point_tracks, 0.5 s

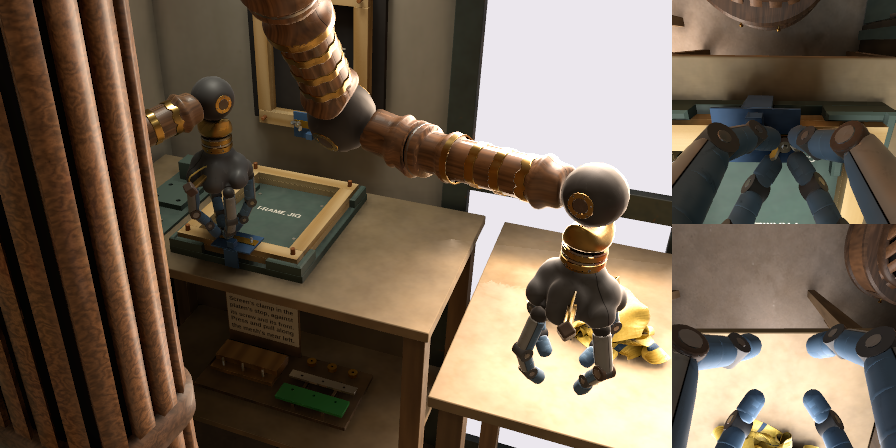R 330 204 1111, 1 85 52, -38 -48 79, 65, tips 0 -42 179, 42 0 179, 0 42 179, -42 0 179. L -229 5 1575, 1 85 52, -92 21 -33, 20, tips 0 19 180, 18 0 179, -3 -20 180, -18 0 179. Base. Camera 895, -1 -85 -52
0: (574.5, 296.9, 1.048)
1: (580.3, 381.9, 1.077)
2: (544.6, 345.6, 1.144)
3: (0.000, -0.042, 0.179)
4: (0.042, 0.000, 0.179)
5: (0.000, 0.042, 0.179)
6: (-0.042, 0.000, 0.179)
10: (219.2, 174.1, 1.512)
11: (214.9, 227.7, 1.569)
12: (233.5, 223.6, 1.582)
13: (0.000, 0.019, 0.180)
14: (0.018, 0.000, 0.179)
15: (-0.003, -0.020, 0.180)
16: (-0.018, 0.000, 0.179)
base: (0.000, 0.000, 0.000)

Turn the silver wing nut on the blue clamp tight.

0: (574.5, 296.9, 1.048)
1: (580.3, 381.9, 1.077)
2: (544.5, 345.5, 1.145)
4: (0.041, 0.000, 0.179)
10: (219.5, 174.6, 1.513)
11: (218.5, 226.5, 1.575)
12: (230.7, 225.2, 1.578)
13: (0.000, 0.012, 0.176)
15: (0.012, -0.011, 0.174)
